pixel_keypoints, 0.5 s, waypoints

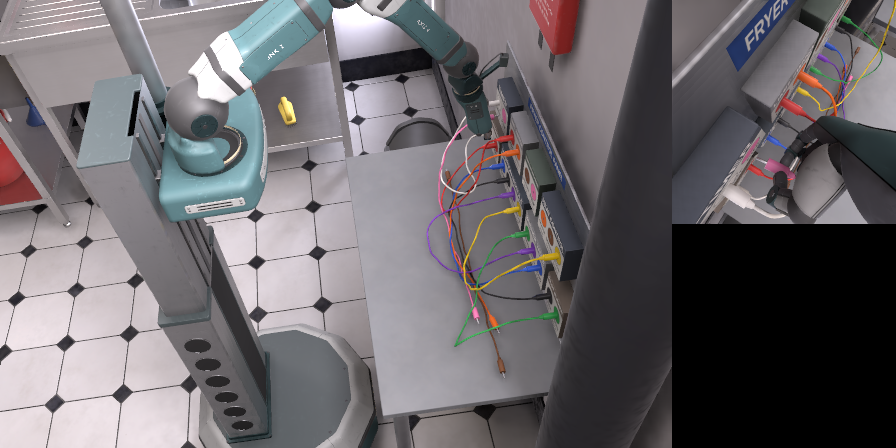R 349 -245 1603, 29 -7 95, 15 99 3, 2, tips 18 34 106, 19 57 108, 6 45 64. Camera 1359, -13 -63 -76

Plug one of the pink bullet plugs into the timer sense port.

R642339502650339500651347500t501504499i501497498m500500500
